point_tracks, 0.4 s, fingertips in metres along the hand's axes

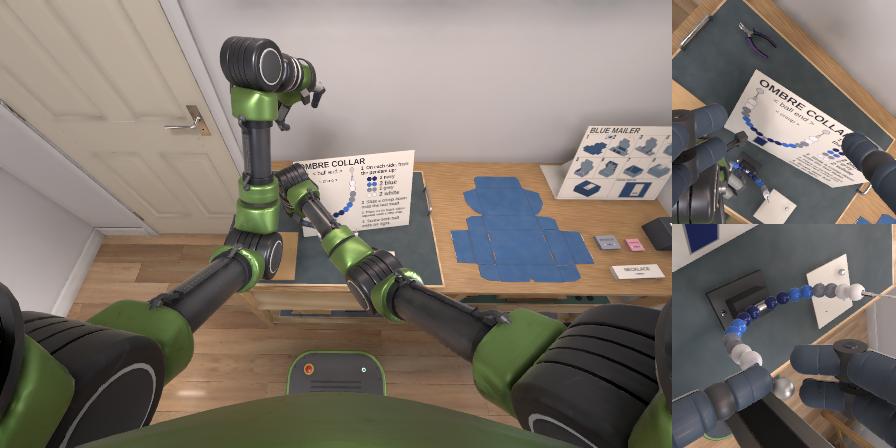R -46 12 900, 56 53 64, 79 -12 -60, 12, tips 0 -15 129, 12 12 130, -12 16 130. L -89 -270 663, -7 10 99, 82 -56 12, 72, tips 0 45 145, 12 -43 147, -12 -44 146. Base. Camera 1769, 0 -50 -87
0: (297.2, 206.0, 0.824)
1: (317.4, 227.2, 0.910)
2: (324.8, 226.1, 0.890)
3 thumb: (0.000, -0.015, 0.129)
4 index: (0.012, 0.012, 0.130)
5 middle: (-0.012, 0.016, 0.130)
10: (294.4, 81.3, 0.544)
11: (313.8, 101.9, 0.668)
12: (282.2, 121.6, 0.658)
13 thumb: (0.000, 0.045, 0.145)
14 index: (0.012, -0.043, 0.147)
15 middle: (-0.012, -0.044, 0.146)
base: (0.000, 0.000, 0.000)

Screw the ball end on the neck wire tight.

0: (299.2, 223.1, 0.794)
1: (316.2, 229.4, 0.906)
2: (322.0, 221.9, 0.899)
3 thumb: (0.000, -0.016, 0.129)
4 index: (0.012, 0.014, 0.130)
5 middle: (-0.012, 0.015, 0.130)
10: (294.6, 81.2, 0.544)
11: (313.9, 101.9, 0.668)
12: (282.4, 121.5, 0.658)
